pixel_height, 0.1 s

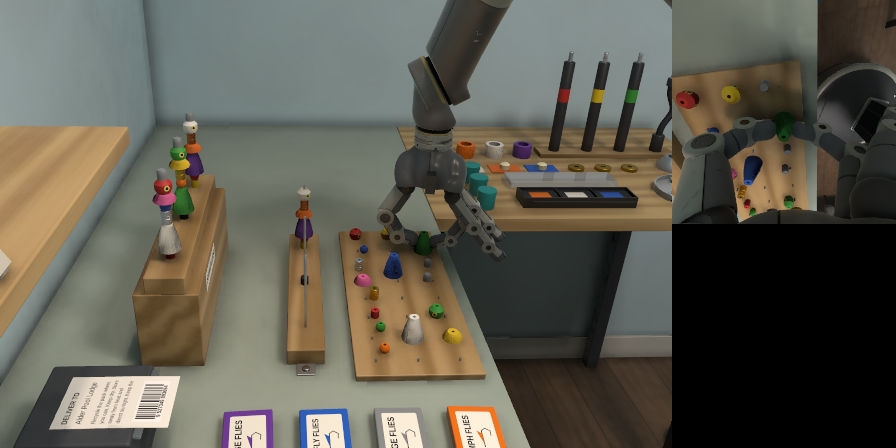R 160 523 957, 0 100 0, 99 0 -12, 17, tips 0 -21 158, 30 125 157, 0 19 160, -30 120 161. Camera 538, 1 45 89, 100 -2 0

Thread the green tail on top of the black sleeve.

R422243015500500500499t500499500i500498501m500498498r500503497
